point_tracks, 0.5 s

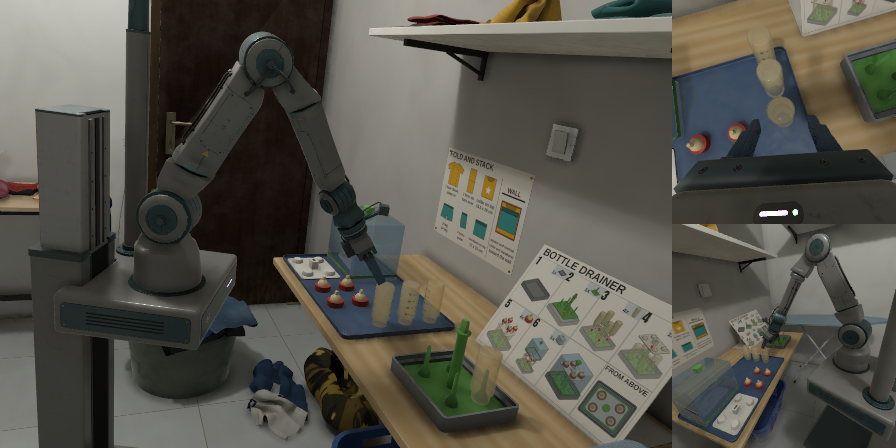R 101 122 1303, 44 83 35, 17 31 -94, 66. Base. Camera 625, 12 -95 -29
0: (354.9, 232.4, 1.262)
1: (371.3, 265.4, 1.344)
2: (379.5, 279.0, 1.263)
base: (0.000, 0.000, 0.000)

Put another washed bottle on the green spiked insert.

0: (353.2, 232.2, 1.267)
1: (369.6, 264.7, 1.350)
2: (378.1, 278.2, 1.270)
